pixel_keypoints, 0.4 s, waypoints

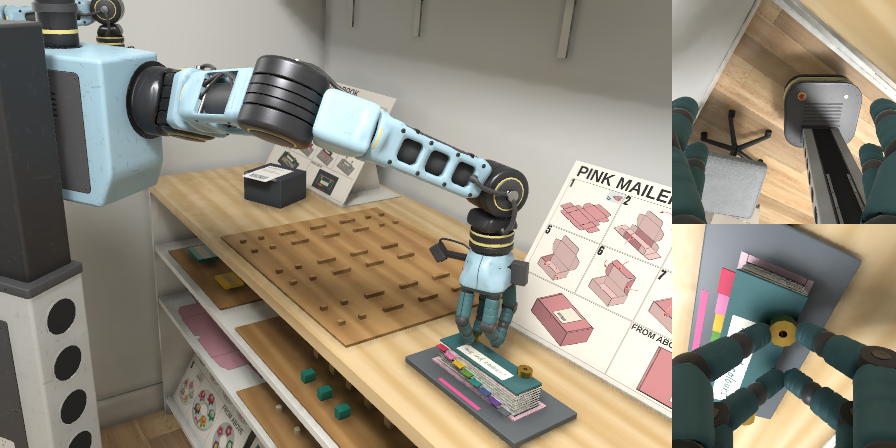R 217 160 913, 2 95 32, 58 -27 76, 14, tips 18 -15 130, 19 15 131, -19 6 128, -19 -6 128. L -511 -269 1469, -4 93 36, 92 17 -35, 112, tips 19 66 131, 19 -66 131, -19 -66 131, -19 66 131. Base. Camera 538, 4 -93 -36

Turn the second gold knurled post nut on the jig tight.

R646550498629666509643668477t500506498i500489496m500495498r500505498 L277248500304331500259322500 B500500500
